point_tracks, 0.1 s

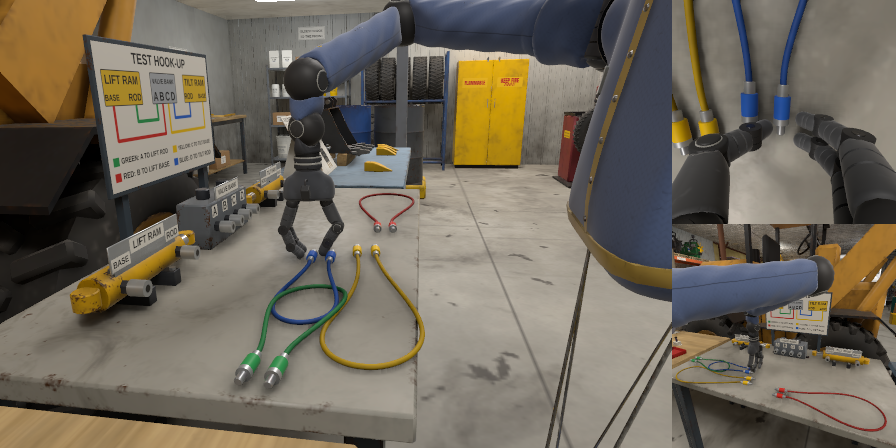R -54 53 1047, 3 96 27, -99 0 10, 28, tips 0 -27 176, 15 24 178, -15 24 178. Base. Camera 354, -2 -96 -27
0: (308.4, 194.0, 1.015)
1: (321.4, 246.5, 1.045)
2: (300.1, 246.4, 1.050)
3: (0.000, -0.027, 0.176)
4: (0.015, 0.024, 0.178)
5: (-0.015, 0.024, 0.178)
base: (0.000, 0.000, 0.000)

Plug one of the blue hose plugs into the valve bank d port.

0: (308.5, 195.4, 1.007)
1: (321.7, 248.3, 1.037)
2: (300.0, 248.2, 1.042)
3: (0.000, -0.026, 0.176)
